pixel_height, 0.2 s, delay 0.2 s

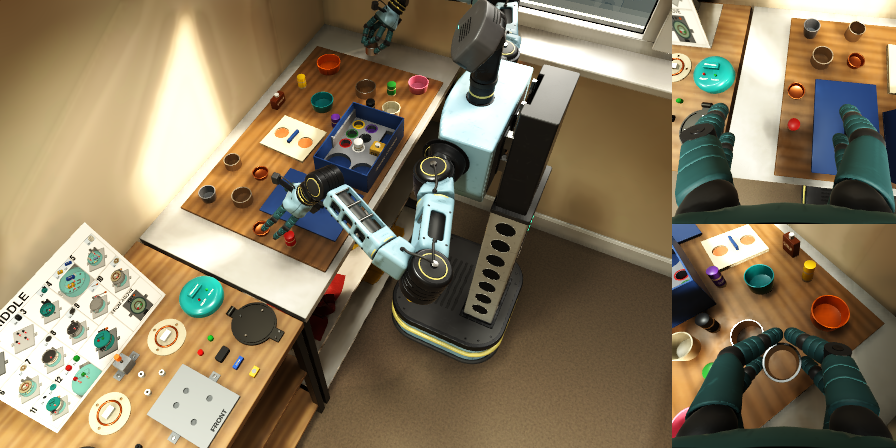R 28 1171 1568, -64 71 -30, -44 -1 90, 0, tips 19 -8 131, 19 8 131, -19 26 132, -19 -30 132. L -219 1104 817, -56 79 24, 39 0 92, 112, tips 19 66 131, 19 -66 131, -19 -66 131, -19 66 131. Base. Camera 1316, -6 82 57, 100 7 0

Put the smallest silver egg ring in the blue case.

R366059162500466500499t500501501i500500500m500495499r500504499 L282210211500500500500 B500500500
